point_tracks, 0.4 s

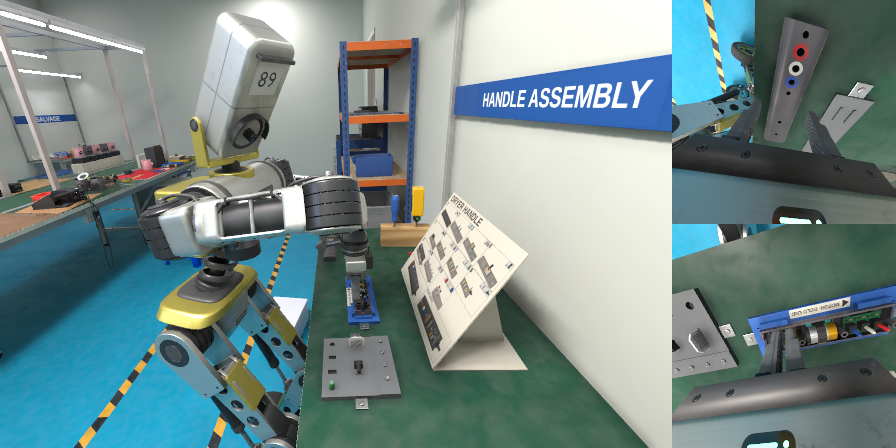R 52 182 831, 5 93 35, -1 -35 94, 7. L -22 60 1209, 4 99 12, 100 -3 -3, 62. Base. Camera 524, -4 -94 -35
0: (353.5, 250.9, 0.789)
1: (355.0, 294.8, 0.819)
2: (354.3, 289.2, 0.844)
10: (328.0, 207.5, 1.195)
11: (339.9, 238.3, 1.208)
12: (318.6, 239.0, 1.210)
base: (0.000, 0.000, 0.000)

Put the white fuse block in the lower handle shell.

0: (353.5, 251.7, 0.789)
1: (354.9, 294.9, 0.822)
2: (354.3, 290.6, 0.841)
10: (327.9, 207.4, 1.195)
11: (339.8, 238.3, 1.208)
12: (318.5, 239.0, 1.210)
